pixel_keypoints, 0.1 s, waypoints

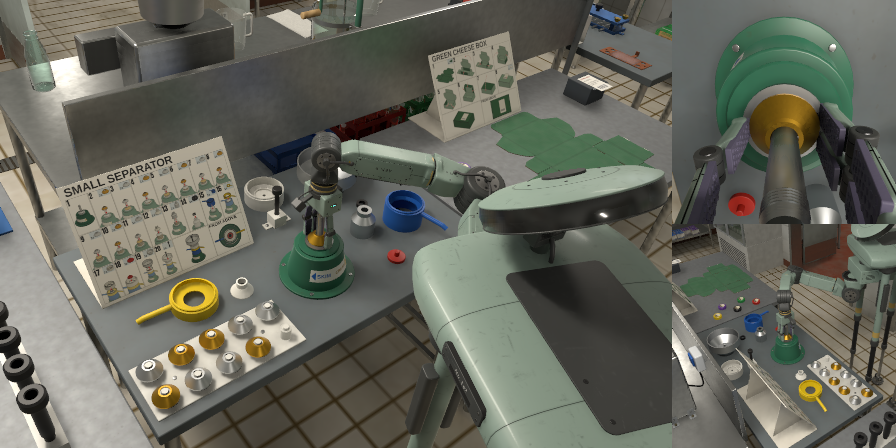R -40 25 1500, -8 76 65, -61 -55 57, 57. Base. Camera 1130, 8 -76 -65

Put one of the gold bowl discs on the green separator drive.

R486457501493529499473500502 B499500500
